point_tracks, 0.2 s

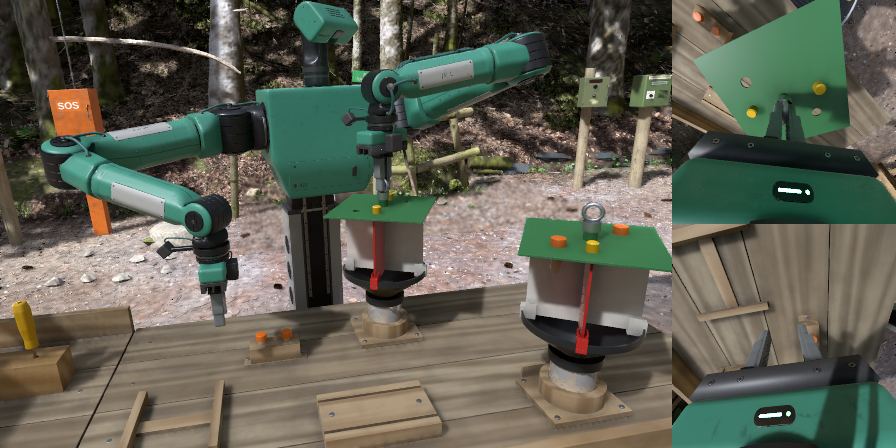R -234 183 926, 4 95 30, -17 -28 94, 41. L 105 -87 1018, 5 96 29, 77 -22 60, 6. Base. Camera 1368, -4 -95 -29
0: (212.3, 258.0, 0.891)
1: (218.4, 320.4, 0.898)
2: (220.5, 306.3, 0.955)
10: (381.0, 129.1, 0.983)
11: (386.1, 182.9, 1.026)
12: (377.7, 184.9, 1.010)
base: (0.000, 0.000, 0.000)

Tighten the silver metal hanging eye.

0: (212.3, 258.0, 0.891)
1: (218.4, 320.5, 0.898)
2: (220.5, 306.3, 0.955)
10: (380.9, 130.9, 0.983)
11: (386.6, 185.0, 1.021)
12: (377.5, 185.9, 1.017)
